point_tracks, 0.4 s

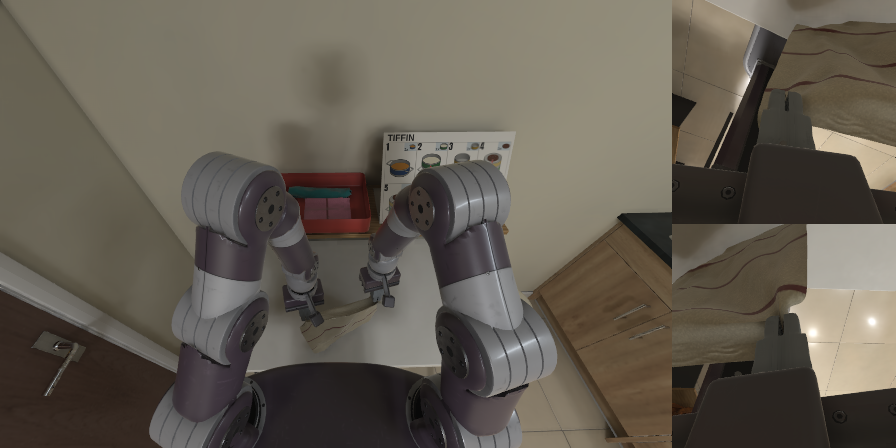R 114 205 719, 2 70 71, 97 -19 17, 2. L -85 246 683, -4 73 68, 97 -15 22, 1. Base. Head 0 48. Camera 1009, 0 -67 -74
0: (379.4, 270.6, 0.634)
1: (371.2, 295.1, 0.717)
2: (378.4, 293.3, 0.721)
10: (301.9, 288.8, 0.601)
11: (307.8, 312.1, 0.686)
12: (300.2, 313.8, 0.681)
base: (0.000, 0.000, 0.000)
head: (-0.001, 0.838)

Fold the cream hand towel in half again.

0: (375.8, 273.0, 0.668)
1: (368.0, 294.1, 0.756)
2: (374.2, 292.5, 0.760)
10: (301.1, 289.3, 0.635)
11: (307.7, 310.0, 0.723)
12: (300.8, 311.7, 0.719)
